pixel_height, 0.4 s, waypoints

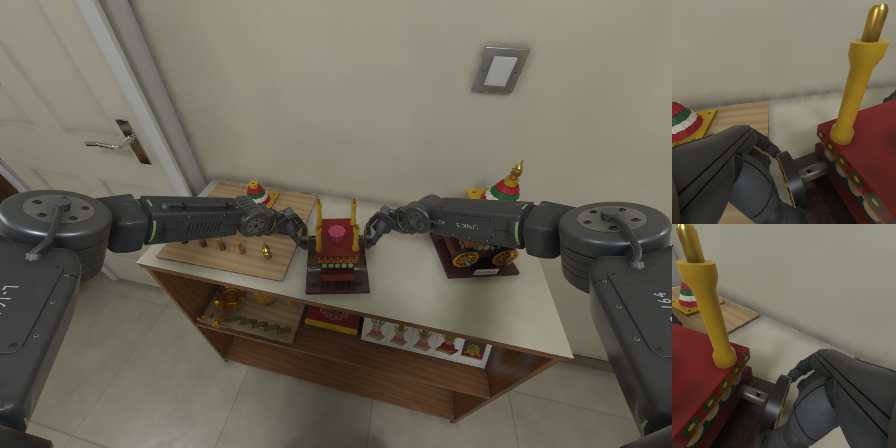R 89 556 502, -53 84 -12, -1 14 99, 39, tips 13 5 105, 13 75 106, 6 38 53, -9 36 47, -18 35 43. L -87 554 498, 54 84 -11, 2 -14 -99, 39, tips 13 -5 104, 12 -75 106, 5 -38 53, -9 -36 47, -18 -35 43. Base. Head 0 45. Camera 606, 0 71 70, 100 0 0

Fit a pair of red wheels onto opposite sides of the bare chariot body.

R362235051500498500485t501517499i501483499m500500500r500500500l500500500 L309236052500500500485t501481498i501520499m500500500r500500500l500500500 B500500500
